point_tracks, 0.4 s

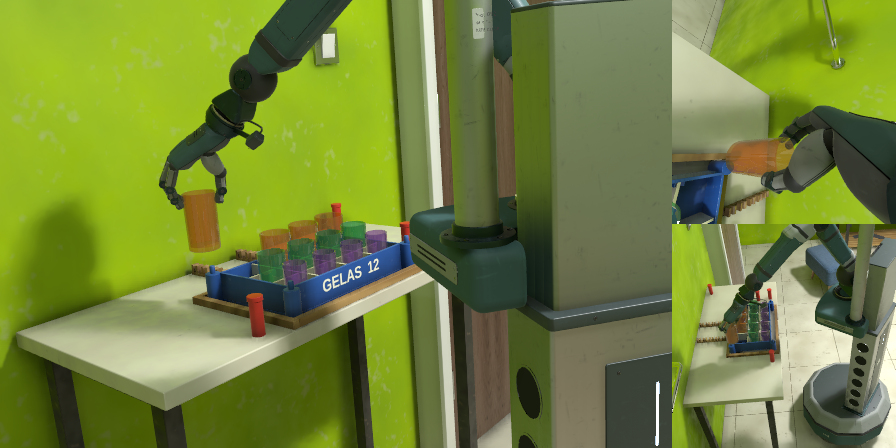R -236 -44 1243, 2 79 61, -99 11 -11, 51, tips 16 13 124, 21 79 125, 4 78 126. Base. Camera 411, -8 -97 -22
0: (187.2, 136.7, 1.170)
1: (217.9, 195.1, 1.247)
2: (176.3, 199.4, 1.239)
3: (0.016, 0.013, 0.124)
4: (0.021, 0.079, 0.125)
5: (0.004, 0.078, 0.126)
base: (0.000, 0.000, 0.000)

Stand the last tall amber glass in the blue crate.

0: (227.6, 133.1, 1.202)
1: (253.8, 190.8, 1.276)
2: (222.2, 193.6, 1.275)
3: (0.016, 0.027, 0.122)
4: (0.021, 0.070, 0.124)
5: (0.004, 0.072, 0.125)
